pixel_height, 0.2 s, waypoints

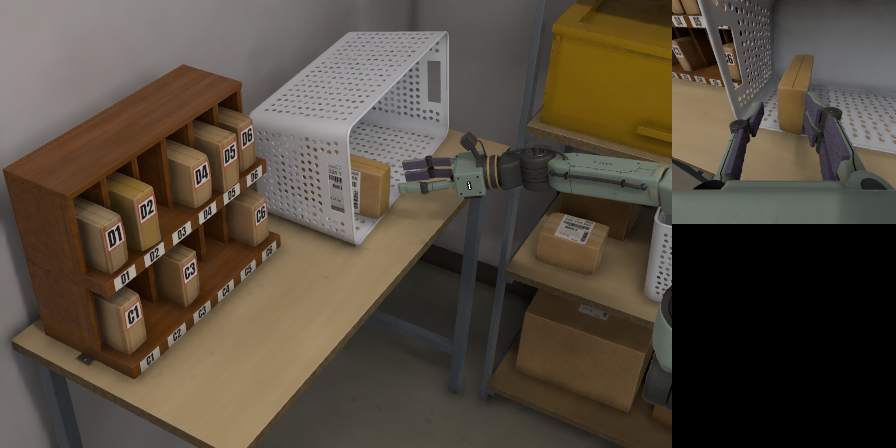R 150 929 1430, -94 25 23, 23 0 97, 51. Base. Camera 1037, 0 59 81, 100 -1 0

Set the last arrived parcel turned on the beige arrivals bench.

R403180100495505485511 B500500500
